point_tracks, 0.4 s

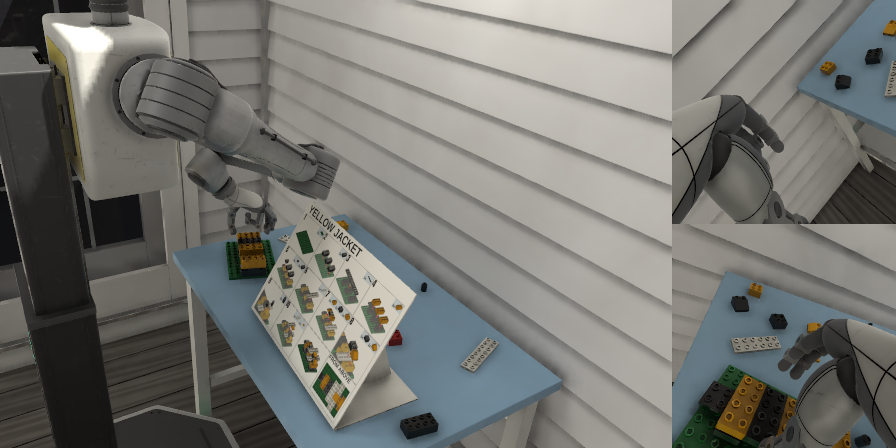R -235 12 1567, -8 79 60, 98 -5 20, 73, tips 12 7 133, 26 97 136, 7 97 135, -11 46 63. L -306 -186 1787, -5 89 46, -98 5 -21, 49, tips 11 -6 134, 16 -95 135, 7 -47 80, -11 -44 71. Base. Camera 1572, 6 -89 -46
0: (248.4, 191.0, 1.495)
1: (231.4, 228.3, 1.558)
2: (265.9, 226.5, 1.576)
3: (0.012, 0.007, 0.133)
4: (0.026, 0.097, 0.136)
5: (0.007, 0.097, 0.135)
6: (-0.011, 0.046, 0.063)
10: (235.2, 125.8, 1.732)
11: (224.9, 163.4, 1.780)
12: (247.5, 162.8, 1.795)
13: (0.011, -0.006, 0.134)
14: (0.016, -0.095, 0.135)
15: (0.007, -0.047, 0.080)
16: (-0.011, -0.044, 0.071)
base: (0.000, 0.000, 0.000)

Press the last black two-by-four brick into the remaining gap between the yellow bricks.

0: (248.1, 188.7, 1.492)
1: (230.1, 226.3, 1.554)
2: (266.6, 224.5, 1.574)
3: (0.011, 0.004, 0.133)
4: (0.026, 0.098, 0.136)
5: (0.007, 0.098, 0.135)
6: (-0.011, 0.044, 0.070)
10: (235.2, 125.8, 1.732)
11: (224.8, 163.5, 1.780)
12: (247.6, 162.8, 1.795)
15: (0.007, -0.047, 0.079)
16: (-0.011, -0.043, 0.070)
